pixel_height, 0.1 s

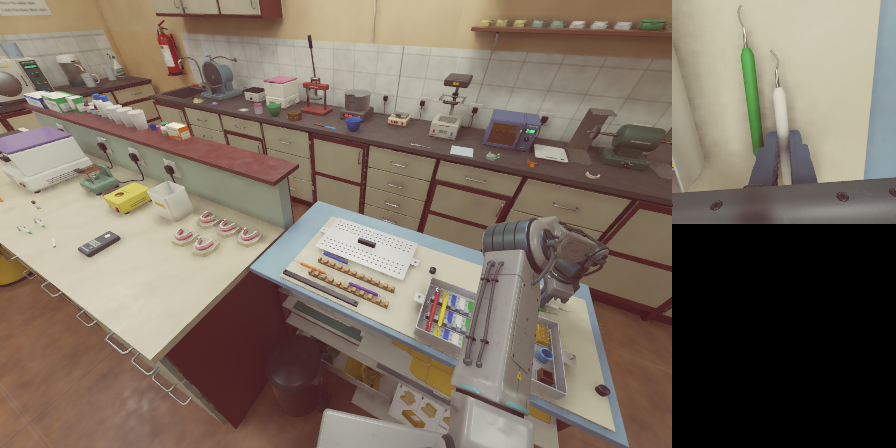R 635 703 468, 0 100 0, 46 0 89, 10. Base. Camera 725, 0 64 77, 100 0 0

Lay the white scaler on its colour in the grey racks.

R543295047500500500490 B500500500
